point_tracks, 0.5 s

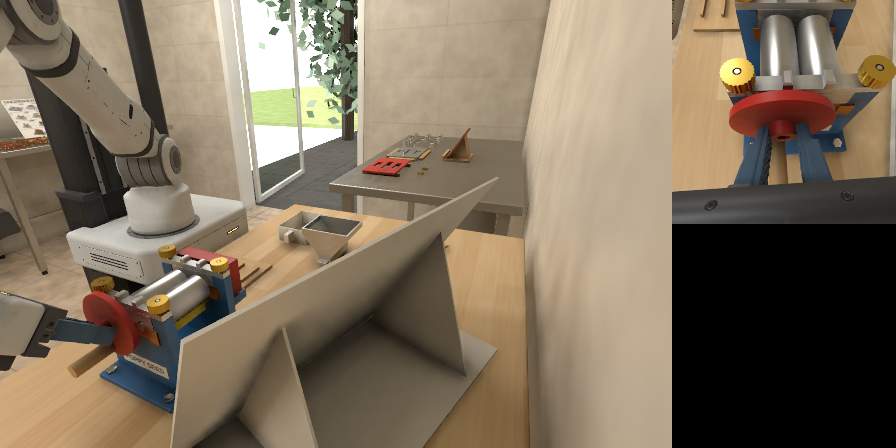R -298 134 435, 38 39 84, 90 6 -44, 22. Base. Camera 1245, -2 -92 -39
0: (-26.6, 314.8, 0.334)
1: (83.8, 328.5, 0.444)
2: (104.4, 335.3, 0.425)
base: (0.000, 0.000, 0.000)

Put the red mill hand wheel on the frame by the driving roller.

0: (-19.4, 311.6, 0.339)
1: (85.2, 325.2, 0.451)
2: (111.6, 333.7, 0.427)
